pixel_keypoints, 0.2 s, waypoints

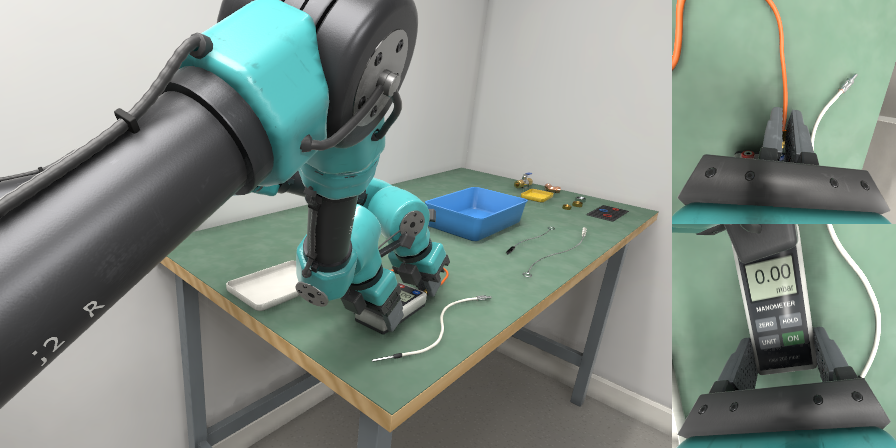R 71 151 809, 29 70 65, 75 26 -60, 65. L 184 119 912, 40 71 58, 76 11 -65, 9. Camera 443, 5 -94 -34

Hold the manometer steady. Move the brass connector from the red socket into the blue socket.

R522562501522616497557639505 L573528495595593498585590492
